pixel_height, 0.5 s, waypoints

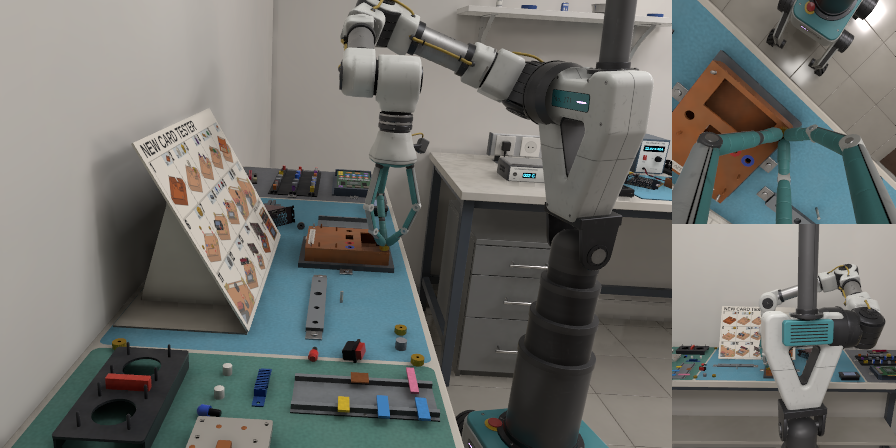R 112 338 974, 0 100 0, 22 0 -98, 3, tips 0 -9 199, 6 3 199, -7 4 199. Base. Camera 398, 2 31 95, 100 -6 0

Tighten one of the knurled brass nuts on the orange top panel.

R384237062500475500508t500501500i506506502m496500501 B500500500
